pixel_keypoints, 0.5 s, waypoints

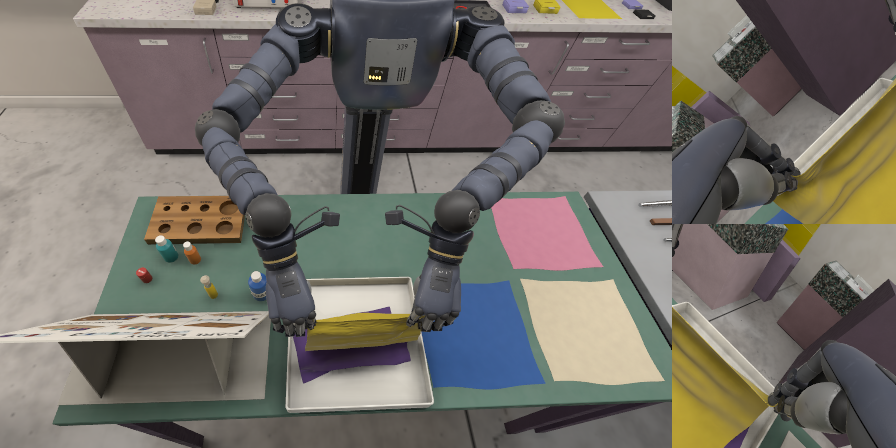R -56 185 672, 5 67 74, 30 70 -65, 0, tips 14 50 123, 22 52 126, 3 45 124, -13 47 122, -28 49 109. L 151 181 683, -9 67 73, 21 -71 68, 0, tips 16 -47 124, 23 -54 127, 3 -46 125, -13 -47 122, -27 -49 109. Base. Camera 826, 3 -59 -80

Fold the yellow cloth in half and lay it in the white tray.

R461617514467659509470673509t507536478i496475488m502490494r500500500l500500500 L595612512578655509577668509t504463478i495526487m501511494r500499500l500500500 B500500500
